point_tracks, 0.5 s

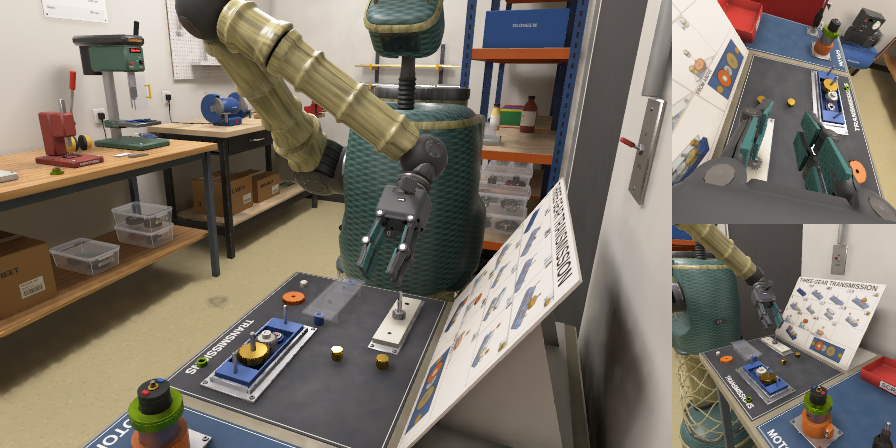R 75 71 758, -38 84 -39, -86 -16 48, 40. Camera 429, 1 -95 -32
0: (403.6, 206.5, 0.805)
1: (397.1, 270.0, 0.743)
2: (364.1, 262.4, 0.772)

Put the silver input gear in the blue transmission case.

0: (424.5, 214.8, 0.822)
1: (417.0, 277.5, 0.762)
2: (384.9, 269.1, 0.794)
